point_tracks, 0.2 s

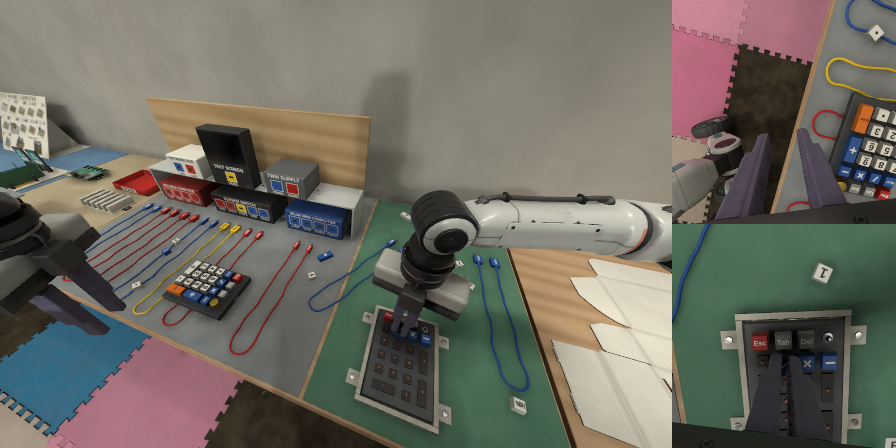R 126 198 434, 0 77 63, 86 32 -39, 7. L -380 152 369, 0 78 63, -6 -63 77, 29. Base. Head -8 39. Camera 477, 0 -78 -63
0: (414.0, 288.7, 0.358)
1: (393.3, 321.7, 0.439)
2: (406.8, 328.6, 0.429)
10: (45.0, 268.0, 0.293)
11: (115.0, 301.9, 0.388)
12: (93.0, 330.2, 0.350)
base: (0.000, 0.000, 0.000)
head: (-0.145, 0.683)

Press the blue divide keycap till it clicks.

0: (413.3, 290.5, 0.361)
1: (392.4, 322.9, 0.442)
2: (406.7, 329.8, 0.432)
